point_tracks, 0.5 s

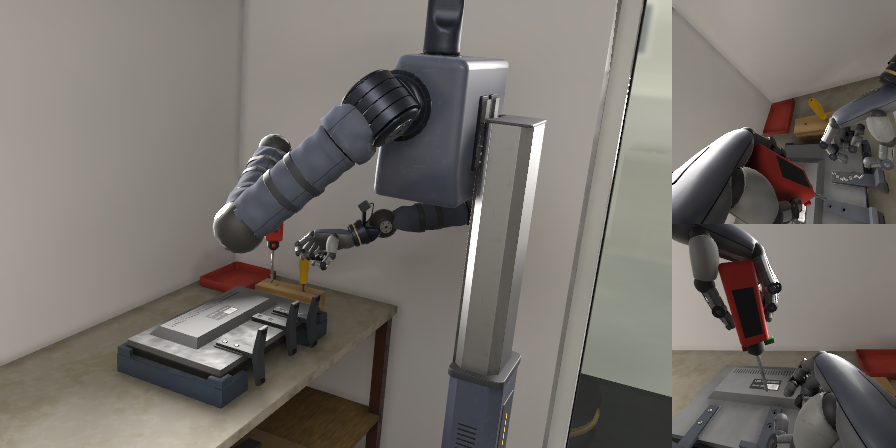R -75 99 1743, -55 76 -36, -81 -37 46, 12, tips 17 26 105, 18 62 106, 6 44 73, -10 40 64, -21 39 58. L -145 -1 1697, -6 96 27, 13 27 -95, 36, tips 15 -22 124, 21 -73 125, 5 -73 125, -12 -70 121, -28 -69 109. Base. Camera 794, 7 -96 -27
0: (331.3, 226.2, 1.786)
1: (309.6, 265.7, 1.736)
2: (299.4, 260.6, 1.750)
3: (0.017, 0.026, 0.105)
4: (0.018, 0.062, 0.106)
5: (0.006, 0.044, 0.073)
6: (-0.010, 0.040, 0.064)
7: (-0.021, 0.039, 0.058)
10: (276.8, 173.6, 1.665)
11: (275.2, 225.9, 1.671)
12: (274.1, 219.5, 1.724)
13: (0.015, -0.022, 0.124)
14: (0.021, -0.073, 0.125)
15: (0.005, -0.073, 0.125)
16: (-0.012, -0.070, 0.121)
17: (-0.028, -0.069, 0.109)
base: (0.000, 0.000, 0.000)

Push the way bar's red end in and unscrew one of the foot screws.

0: (345.7, 238.0, 1.795)
1: (328.8, 282.0, 1.763)
2: (316.5, 275.9, 1.777)
3: (0.017, 0.025, 0.106)
4: (0.017, 0.069, 0.108)
5: (0.006, 0.044, 0.074)
6: (-0.010, 0.040, 0.066)
7: (-0.021, 0.039, 0.060)
10: (298.7, 183.8, 1.708)
11: (293.7, 233.6, 1.721)
12: (298.1, 229.3, 1.760)
13: (0.017, -0.050, 0.115)
14: (0.020, -0.055, 0.121)
15: (0.005, -0.063, 0.122)
16: (-0.012, -0.065, 0.120)
base: (0.000, 0.000, 0.001)
